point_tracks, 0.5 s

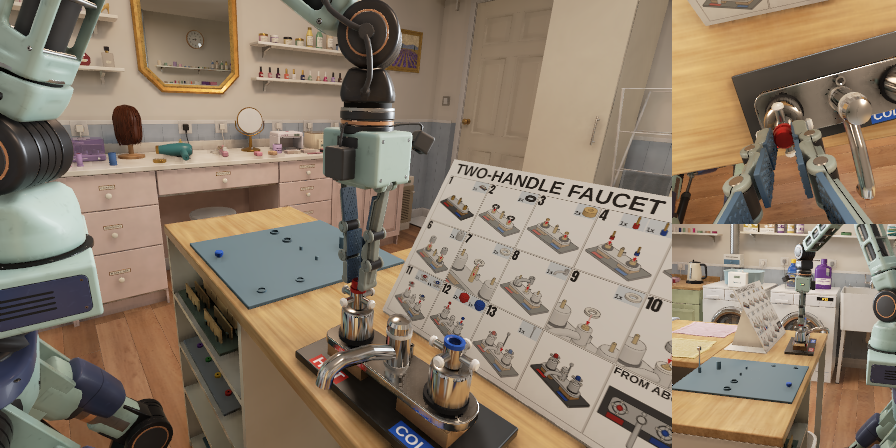R 31 61 508, -3 95 31, 64 25 -72, 17. Base. Camera 362, 3 -95 -31
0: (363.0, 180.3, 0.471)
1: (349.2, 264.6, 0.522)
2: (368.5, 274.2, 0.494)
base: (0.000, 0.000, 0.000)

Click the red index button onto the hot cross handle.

0: (362.6, 193.8, 0.477)
1: (351.2, 277.1, 0.524)
2: (365.5, 284.8, 0.504)
